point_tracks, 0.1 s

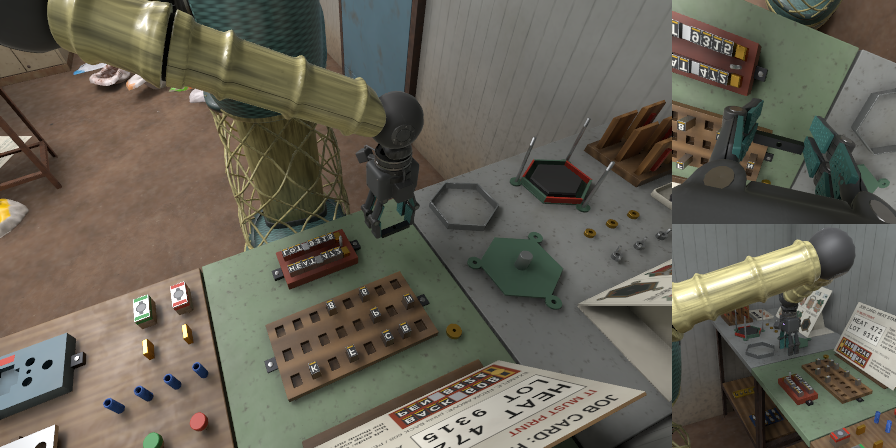R 109 -11 740, 7 65 75, 91 -35 22, 63. Base. Camera 1529, -6 -65 -76
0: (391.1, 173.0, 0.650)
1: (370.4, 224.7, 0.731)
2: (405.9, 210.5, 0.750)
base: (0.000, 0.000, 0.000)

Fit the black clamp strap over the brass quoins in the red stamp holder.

0: (374.7, 170.5, 0.656)
1: (356.7, 215.4, 0.749)
2: (390.5, 213.7, 0.746)
